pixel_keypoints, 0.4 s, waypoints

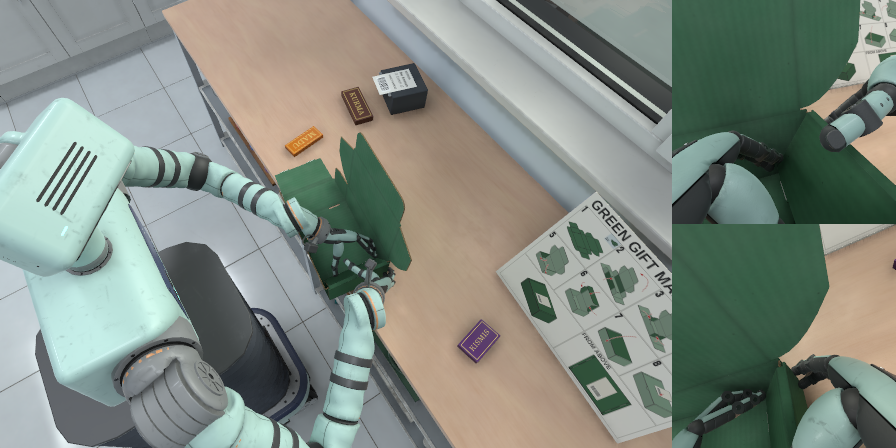R 72 98 1018, -38 -46 80, 82 24 52, 81, tips 13 -20 98, 20 103 96, 3 101 99. L 49 97 1066, 33 85 40, -88 44 -20, 81, tips 12 17 100, 17 -90 104, 3 -92 104. Base. Camera 1021, -4 -47 -88

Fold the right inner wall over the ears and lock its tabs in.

R558617511515558485541569503t500501500i496492505m500499500 L506503498504579498539552498t501498501i501496498m499497499 B500500500
